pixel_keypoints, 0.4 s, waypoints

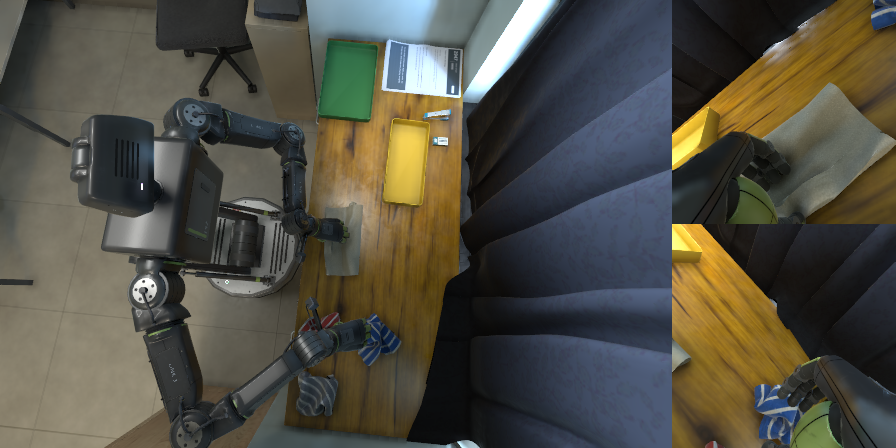R 39 298 982, 0 20 98, 98 -17 4, 46, tips 15 16 124, 21 77 125, 4 77 125, -13 78 122, -28 79 109. L -14 53 1170, 1 20 98, -100 -5 2, 40, tips 15 -21 124, 21 -78 125, 4 -75 125, -13 -72 122, -28 -74 109. Base. Camera 1922, 0 -20 -98

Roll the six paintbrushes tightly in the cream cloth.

R514657500500653500524647500t500500500i500500500m500500500r500500500l500500500 L494512503488521502502522503t500501501i500504500m500503500r500503500l500503500 B500500500
